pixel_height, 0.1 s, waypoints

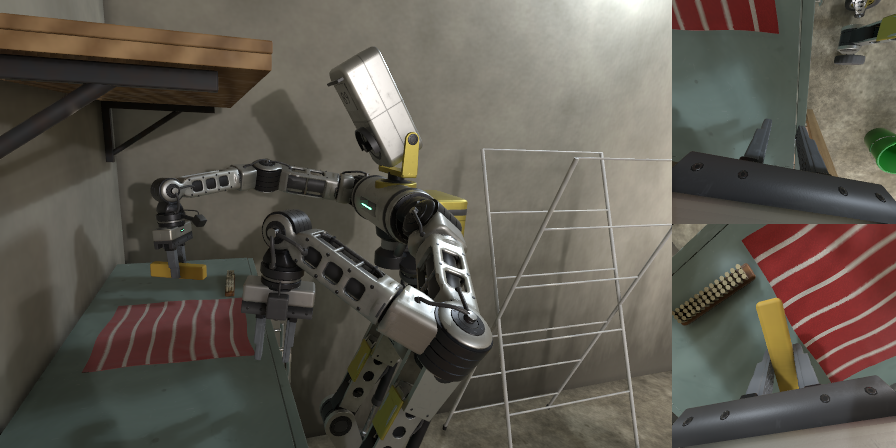R -388 370 967, 10 99 -4, -9 -3 -100, 25. L -90 362 593, -10 99 -4, 99 10 6, 34. Base. Camera 442, 1 23 97, 100 -4 0

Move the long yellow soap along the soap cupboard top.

R175277068500530500490 L271351079500500500500
